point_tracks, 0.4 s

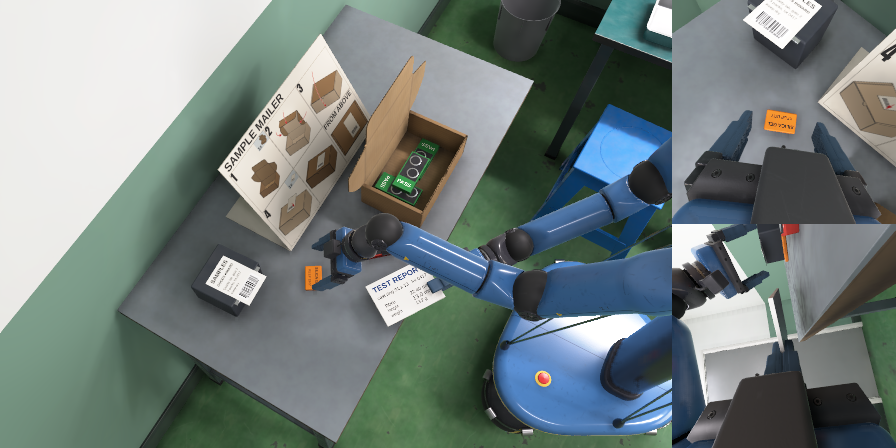R 222 143 1412, -89 42 -17, 4 44 90, 4. L -37 96 1404, -59 36 72, -2 -90 43, 86. Base. Camera 2180, -3 -43 -90
0: (477.9, 263.0, 1.433)
1: (433.4, 284.2, 1.402)
2: (432.3, 287.8, 1.423)
10: (351.3, 248.0, 1.318)
11: (318.4, 243.8, 1.427)
12: (318.9, 287.8, 1.381)
base: (0.000, 0.000, 0.000)

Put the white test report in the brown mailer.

0: (478.9, 260.6, 1.420)
1: (433.9, 282.1, 1.390)
2: (432.9, 285.3, 1.408)
10: (351.3, 247.8, 1.318)
11: (318.5, 243.7, 1.427)
12: (319.0, 287.8, 1.381)
